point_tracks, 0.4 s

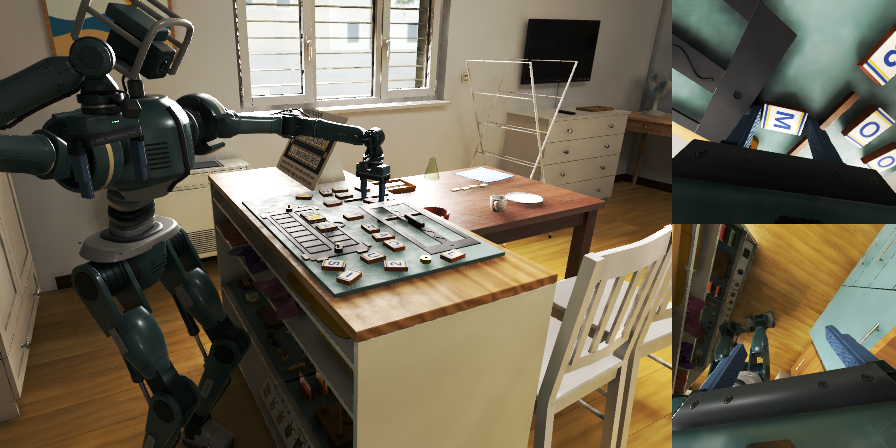R -390 -75 835, 1 93 36, -37 33 -87, 110. L 125 -86 1617, 1 94 34, -76 -22 61, 62. Base. Camera 522, 0 -93 -36
0: (102.1, 111.8, 0.793)
1: (141.2, 172.2, 0.891)
2: (83.7, 190.9, 0.779)
10: (372.2, 163.5, 1.576)
11: (361.9, 195.7, 1.642)
12: (381.4, 200.1, 1.592)
base: (0.000, 0.000, 0.000)

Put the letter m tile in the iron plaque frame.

0: (102.3, 111.9, 0.792)
1: (141.4, 172.2, 0.891)
2: (83.8, 191.0, 0.779)
10: (372.2, 163.5, 1.576)
11: (363.5, 196.1, 1.638)
12: (379.6, 199.8, 1.596)
